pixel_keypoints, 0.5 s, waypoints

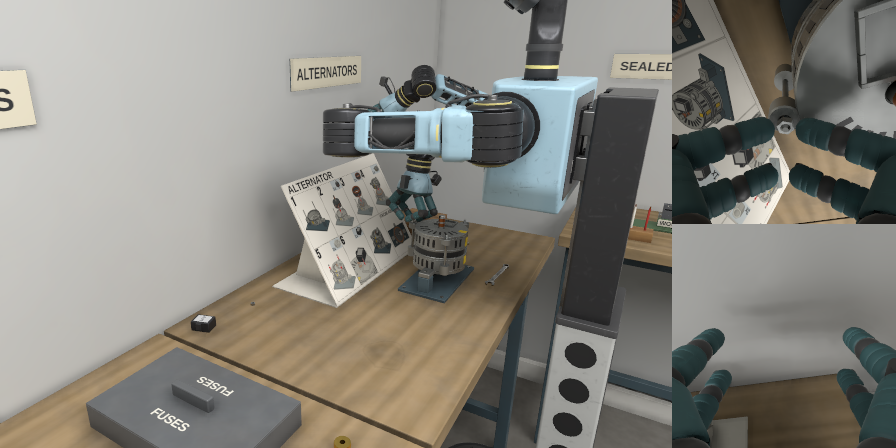R 109 -305 1537, -61 41 67, 63 -26 73, 87, tips 19 -52 131, 19 52 131, -19 52 131, -19 -52 131. L 181 0 1247, -13 96 23, 64 26 -72, 12, tips 19 15 109, 19 -14 109, -19 -12 108, -19 11 108. Base. Camera 565, 0 -94 -34

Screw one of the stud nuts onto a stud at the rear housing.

R561317499525354502543348497t500500500i500501500m500500500r500499500 L579428500588498511574501480t500500501i500499500m500498500r500503501 B500500500
